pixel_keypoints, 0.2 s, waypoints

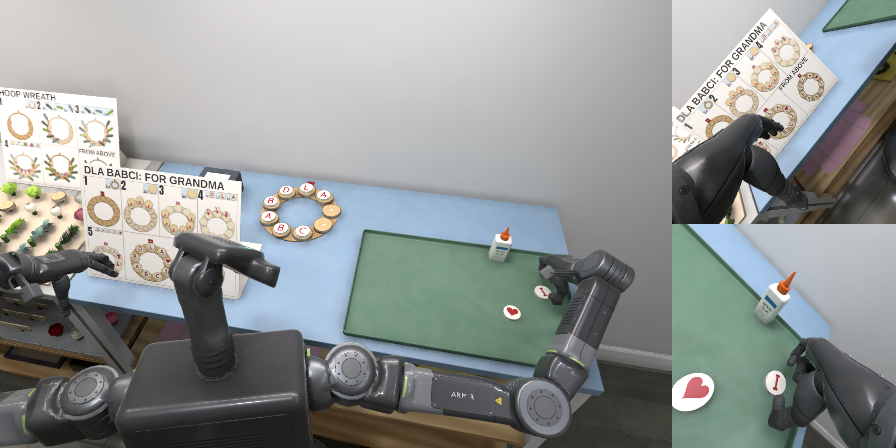R 521 158 1034, 1 70 71, 1 -71 70, 30, tips 16 15 107, 16 78 107, 6 43 74, -10 40 66, -22 39 60. L -530 144 898, 3 68 73, -52 64 -57, 96, tips 15 12 123, 21 -106 124, 4 -106 125, -13 -107 122, -28 -104 102. Base. Camera 880, -1 -70 -71

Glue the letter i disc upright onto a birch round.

R724552509709609511703588505t500500500i500500500m500500500r500500500l500500499 L226547501231629501277570501 B500500500
